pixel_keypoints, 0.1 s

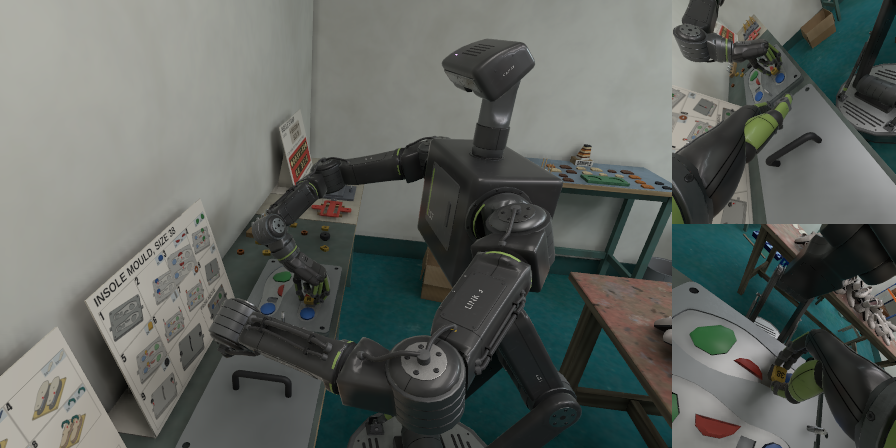R -67 192 1102, -6 90 44, 99 10 -8, 23, tips 14 24 125, 24 61 126, 6 63 126, -10 41 63, -22 39 57. L -134 283 814, -6 89 44, -12 43 -89, 0, tips 65 -95 79, 23 -80 105, 5 -84 111, -13 -78 106, -31 -68 91. Base. Camera 699, 5 -90 -44

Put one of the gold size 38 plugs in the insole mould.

R476549501470606501480608501t501505499i499496499m500498499r500500500l500500500 L429642500429721500432709500t501499500i500501500m500499499r500500500l500500500 B500500500
